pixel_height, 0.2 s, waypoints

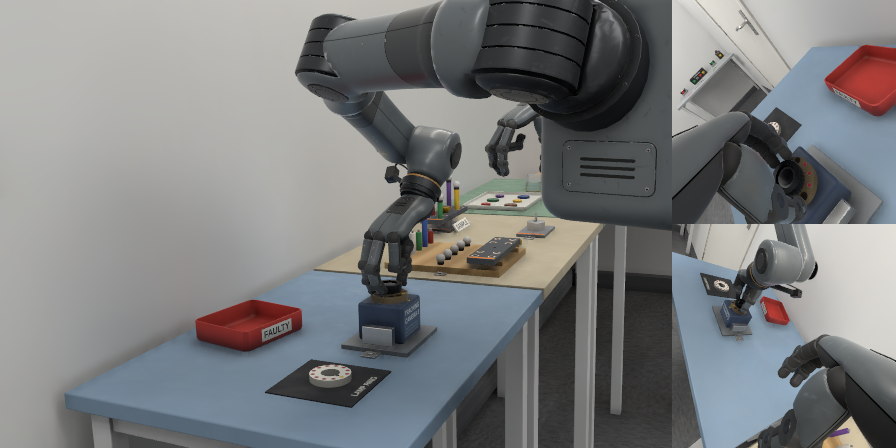R 331 182 1421, -2 100 -1, -98 -2 -18, 62, tips 17 8 124, 27 86 125, 6 86 125, -13 40 67. L 70 324 1192, 0 100 -1, 68 1 73, 44, tips 17 -16 123, 26 -77 125, 6 -77 125, -13 -40 66. Base. Camera 420, -1 19 98, 100 4 0

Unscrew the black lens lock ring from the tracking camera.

R522165238500500500501t500500500i500500500m500500500r500500499 L388279097501552500499t500500500i500500500m500500500r500500500 B500500500
